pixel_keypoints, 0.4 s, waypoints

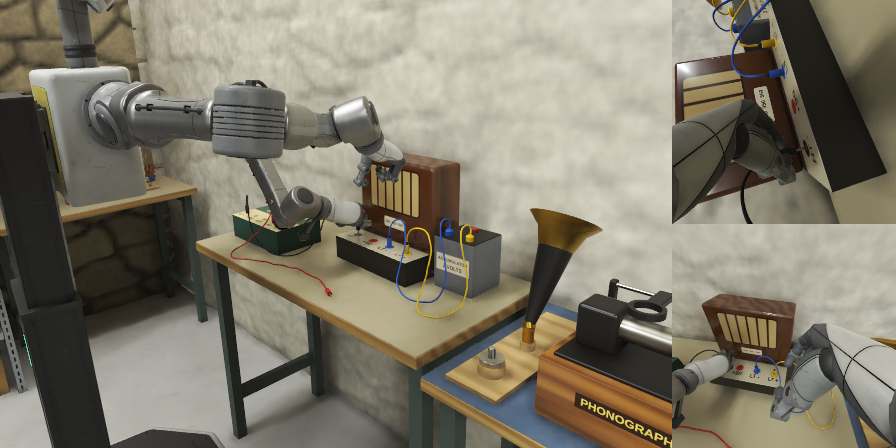R 88 -97 1272, -20 69 69, 87 -20 45, 20, tips 16 25 122, 17 76 123, 7 47 80, -11 44 71. L 67 0 1612, 33 18 93, -94 -2 33, 0, tips 18 -38 122, 19 -61 123, 7 -48 68, -11 -47 60. Base. Camera 610, -5 -95 -31

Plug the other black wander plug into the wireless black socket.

R550375500528439499544434501t500500500i500500500m500500500r500500499 L509490501517501502527501500t501486495i503514493m500500500r500501500 B500500500
